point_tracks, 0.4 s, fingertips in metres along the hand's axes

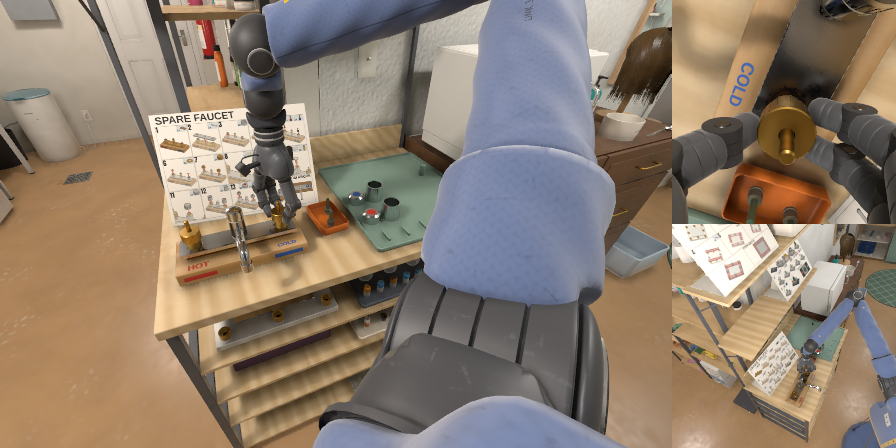R -136 -30 723, 0 80 60, -68 -44 58, 31, tips 0 -28 176, 15 26 178, -15 25 178. Base. Head -56 37. Camera 519, 0 -79 -61
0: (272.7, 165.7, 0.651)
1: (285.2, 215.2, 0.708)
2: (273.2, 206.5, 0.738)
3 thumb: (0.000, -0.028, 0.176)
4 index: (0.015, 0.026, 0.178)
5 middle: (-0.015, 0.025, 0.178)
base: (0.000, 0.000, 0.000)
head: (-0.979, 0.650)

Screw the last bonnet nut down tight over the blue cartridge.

0: (272.9, 165.4, 0.650)
1: (282.7, 214.0, 0.712)
2: (275.4, 207.1, 0.735)
3 thumb: (0.000, -0.014, 0.172)
4 index: (0.015, 0.016, 0.175)
5 middle: (-0.015, 0.016, 0.175)
